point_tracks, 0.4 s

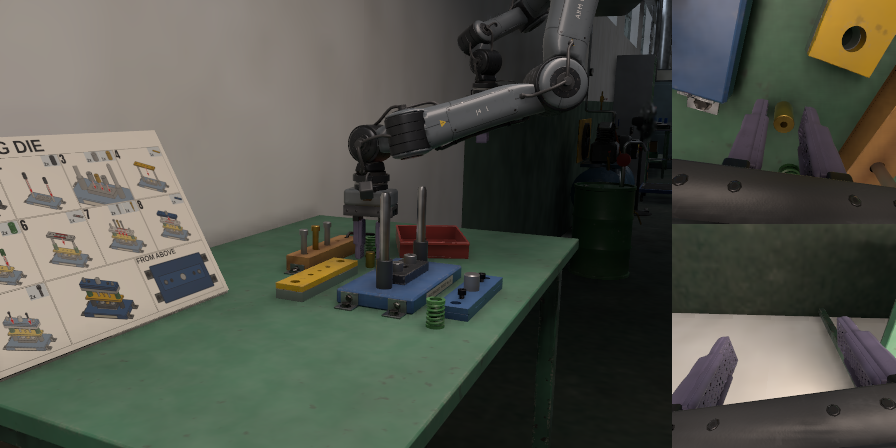R 415 -244 1855, 0 98 18, -27 17 -95, 94. L 66 55 1259, 0 98 17, -94 -6 33, 31. Base. Camera 1160, 0 -98 -18
0: (483.4, 93.7, 1.833)
1: (482.7, 135.9, 1.908)
2: (480.3, 137.9, 1.801)
10: (370.0, 189.4, 1.238)
11: (356.6, 250.4, 1.267)
12: (382.0, 252.4, 1.251)
base: (0.000, 0.000, 0.000)

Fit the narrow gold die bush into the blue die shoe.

10: (370.0, 189.3, 1.238)
11: (364.2, 250.9, 1.262)
12: (374.2, 251.7, 1.256)
